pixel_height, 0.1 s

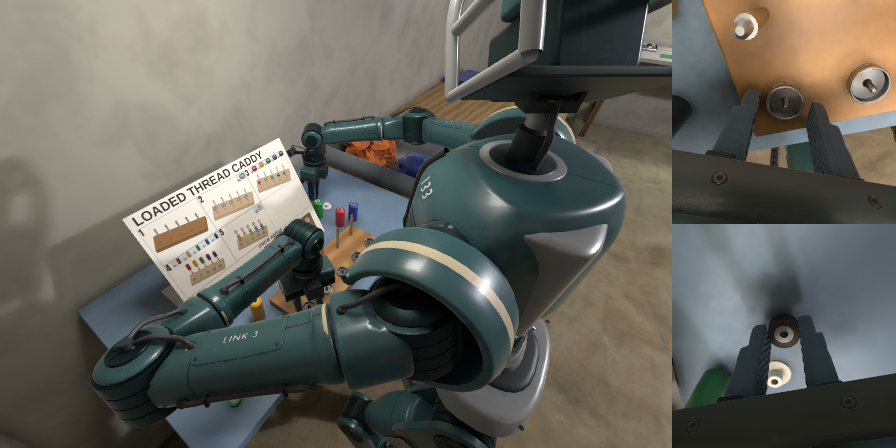R -71 630 852, -2 100 -1, 31 2 95, 24. L -59 611 407, 0 100 0, 89 0 45, 40. Base. Camera 656, 0 67 74, 100 0 0

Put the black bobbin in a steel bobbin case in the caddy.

R317186062500500500492 L302301073500498500501 B500500500
